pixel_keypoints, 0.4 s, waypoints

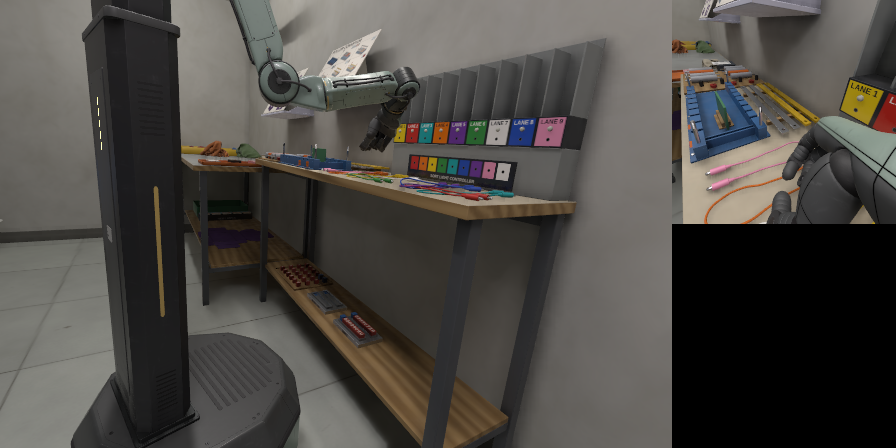R 94 -244 1096, -53 77 36, 34 -19 92, 7, tips 22 36 129, 24 74 131, 8 52 90, -13 48 79. Base. Camera 934, 7 -97 -23

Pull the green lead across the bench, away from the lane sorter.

R550361495528408499531408491t500500500i500500499m500500499r500501500 B500500500
